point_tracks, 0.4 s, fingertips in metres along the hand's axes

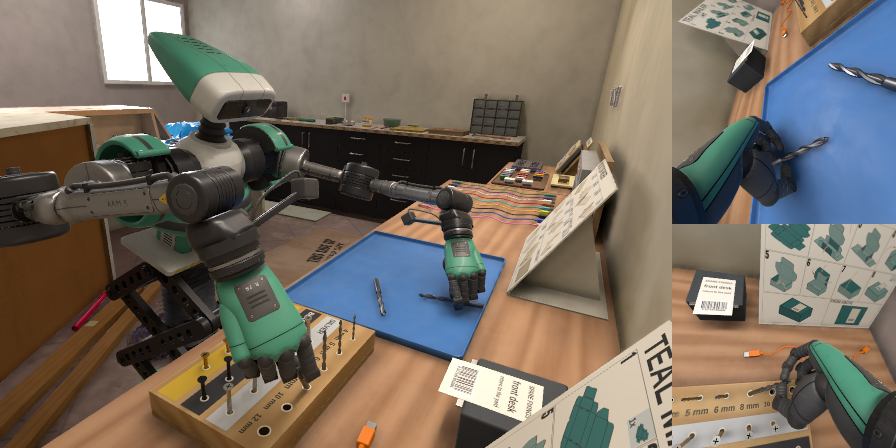R -53 166 481, 6 76 65, 51 54 -67, 0, tips 19 35 107, 21 53 108, 7 45 63, -10 43 56, -22 42 51. L 251 169 855, 10 95 30, 13 -31 94, 10, tips 17 -29 106, 17 -65 108, 7 -44 74, -10 -40 66, -21 -39 59. Base. Camera 426, 4 -95 -32
0: (273.6, 299.4, 0.403)
1: (286.4, 357.7, 0.488)
2: (293.8, 370.8, 0.475)
3 thumb: (0.019, 0.035, 0.107)
4 index: (0.021, 0.053, 0.108)
5 middle: (0.007, 0.045, 0.063)
6 ring: (-0.010, 0.043, 0.056)
7 little: (-0.022, 0.042, 0.051)
10: (453.9, 250.5, 0.820)
11: (454.0, 300.5, 0.869)
12: (456.1, 307.6, 0.841)
13 thumb: (0.017, -0.029, 0.106)
14 index: (0.017, -0.065, 0.108)
15 middle: (0.007, -0.044, 0.074)
16 ring: (-0.010, -0.040, 0.066)
17 little: (-0.021, -0.039, 0.059)
base: (0.000, 0.000, 0.000)

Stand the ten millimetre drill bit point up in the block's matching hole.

0: (276.6, 300.3, 0.406)
1: (287.5, 359.8, 0.490)
2: (294.9, 372.8, 0.476)
3 thumb: (0.021, 0.042, 0.104)
4 index: (0.021, 0.046, 0.103)
10: (454.0, 253.8, 0.821)
11: (453.8, 302.8, 0.873)
12: (456.1, 310.8, 0.842)
14 index: (0.016, -0.071, 0.112)
15 middle: (0.007, -0.043, 0.074)
16 ring: (-0.010, -0.040, 0.065)
17 little: (-0.021, -0.039, 0.060)
